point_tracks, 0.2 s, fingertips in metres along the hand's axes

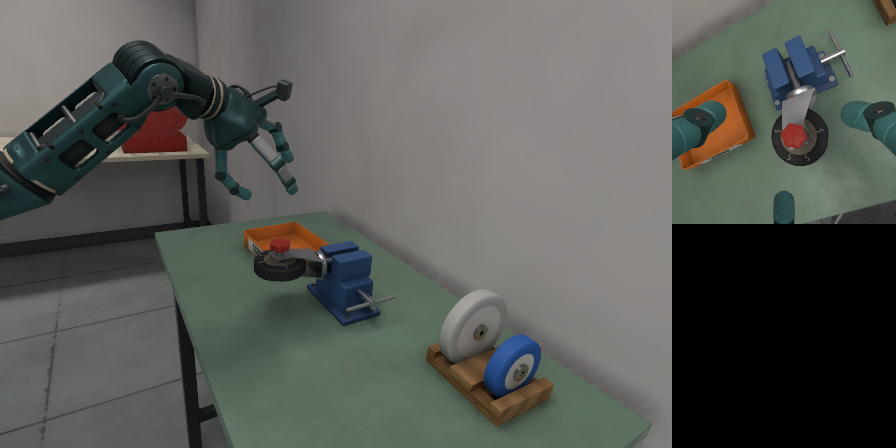R -105 -78 653, 42 66 62, -32 75 -58, 96, tips 0 -57 153, 49 28 152, -49 28 152. Base. Camera 446, 6 -93 -36
0: (230.4, 117.3, 0.579)
1: (285.9, 154.2, 0.687)
2: (257.5, 201.1, 0.620)
3 thumb: (0.000, -0.057, 0.153)
4 index: (0.049, 0.028, 0.152)
5 middle: (-0.049, 0.028, 0.152)
base: (0.000, 0.000, 0.000)

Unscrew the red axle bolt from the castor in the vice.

0: (230.3, 117.0, 0.579)
1: (285.9, 153.8, 0.687)
2: (257.5, 200.9, 0.619)
base: (0.003, 0.000, 0.000)
